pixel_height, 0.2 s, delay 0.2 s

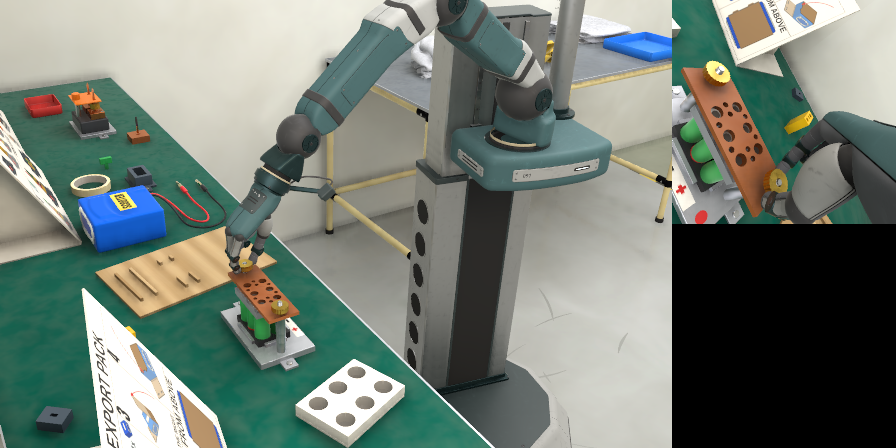R -151 666 1079, -14 98 12, -66 -1 -75, 12, tips 14 28 124, 15 65 126, 7 45 63. Base. Camera 776, 0 48 88, 100 -1 0

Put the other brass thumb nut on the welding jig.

R244261110487525487488t503508499i501491497m500500500 B500500500
